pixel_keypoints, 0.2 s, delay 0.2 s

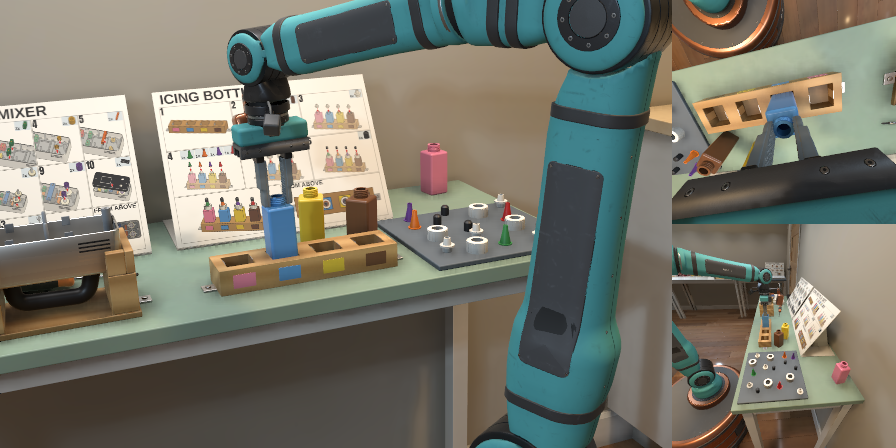R -95 -43 1346, 8 95 31, -93 18 -33, 25. Camera 506, -4 -95 -31

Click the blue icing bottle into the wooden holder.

R436360501448468499436471505
